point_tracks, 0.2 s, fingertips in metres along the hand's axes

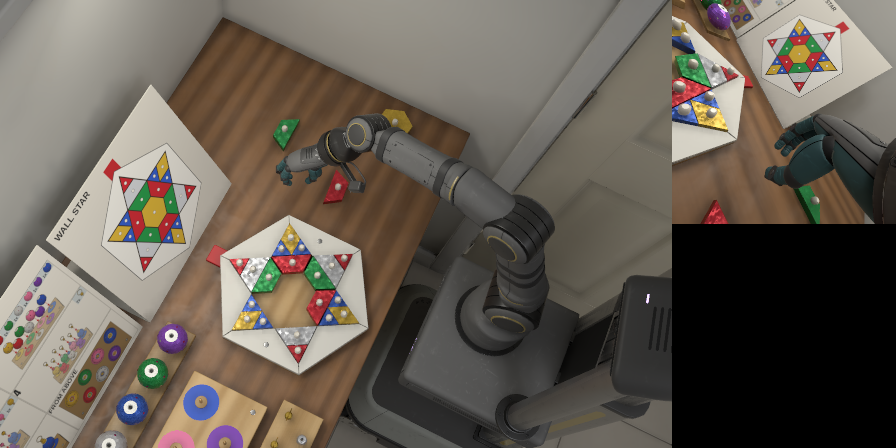R -72 -87 1515, -12 35 93, -99 -7 -11, 24, tips 12 21 105, 20 58 105, 6 58 105. Base. Camera 1461, 11 -36 -93
0: (303.4, 151.1, 1.404)
1: (309.4, 179.1, 1.517)
2: (286.7, 177.4, 1.512)
3 thumb: (0.012, 0.021, 0.105)
4 index: (0.020, 0.058, 0.105)
5 middle: (0.006, 0.058, 0.105)
base: (0.000, 0.000, 0.000)

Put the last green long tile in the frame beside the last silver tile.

0: (295.3, 116.8, 1.438)
1: (302.4, 146.1, 1.552)
2: (280.0, 145.5, 1.546)
5 middle: (0.006, 0.057, 0.105)
